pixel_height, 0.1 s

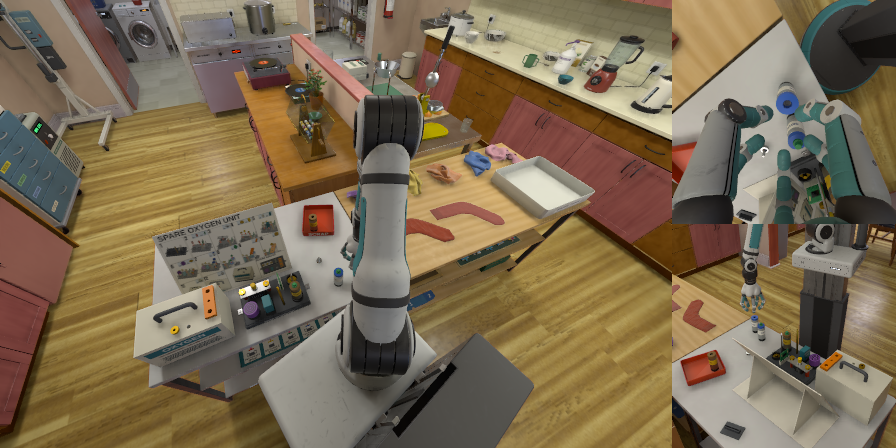R 87 844 517, 0 100 0, -91 0 -42, 52, tips 0 -34 147, 33 -11 146, 20 27 146, -20 28 146, -32 -10 147. Base. Camera 1018, 0 77 64, 100 0 0

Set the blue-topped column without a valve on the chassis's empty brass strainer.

R360263169500500500501i500500500m500500500r499501500l500500500
